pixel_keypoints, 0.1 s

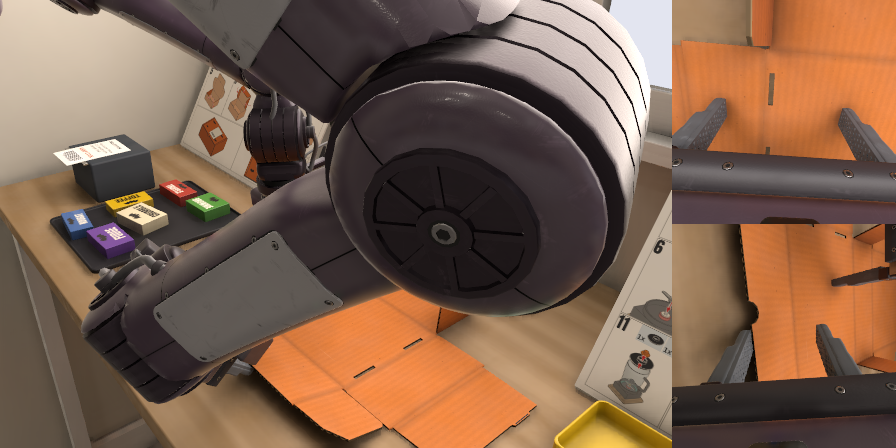R -83 128 673, 25 33 91, 59 -80 13, 61. L -55 66 849, 8 85 52, 63 36 -68, 110. Base. Camera 471, 0 -88 -47

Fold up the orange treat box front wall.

R387611499412688500454604498 L449464504488604503434546503 B500500500
